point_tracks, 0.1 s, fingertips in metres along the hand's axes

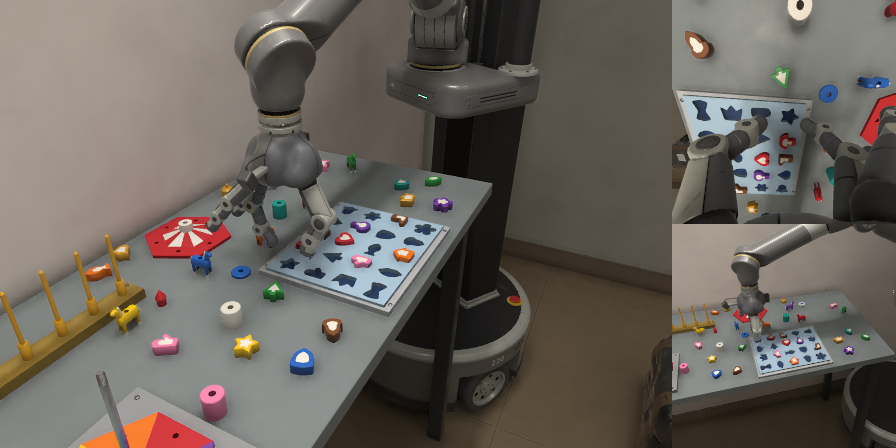R -73 23 797, 2 87 49, -89 -22 41, 44, tips 0 -35 176, 30 122 159, 0 33 179, -30 121 161. Base. Camera 1278, -2 -87 -49
0: (282.4, 165.8, 0.738)
1: (305.5, 242.5, 0.784)
2: (270.4, 233.0, 0.810)
3 thumb: (0.000, -0.035, 0.176)
4 index: (0.030, 0.122, 0.159)
5 middle: (0.000, 0.033, 0.179)
6 ring: (-0.030, 0.121, 0.161)
base: (0.000, 0.000, 0.000)

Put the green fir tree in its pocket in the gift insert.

0: (272.9, 175.3, 0.711)
1: (297.5, 254.6, 0.755)
2: (261.4, 244.0, 0.783)
4 index: (0.030, 0.124, 0.158)
6 ring: (-0.030, 0.124, 0.158)
